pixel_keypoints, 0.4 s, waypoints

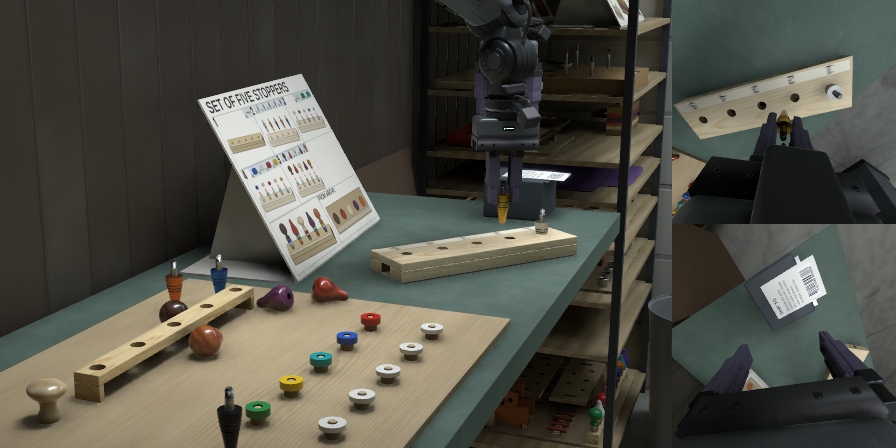R 309 -208 1878, 1 97 23, 75 15 -64, 94. L 259 -45 1611, 0 97 23, 100 -1 5, 22. Base. Camera 439, -1 -97 -23

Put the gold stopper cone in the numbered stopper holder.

R670228500642324500696331500 L675349513679462512666463513 B500500500
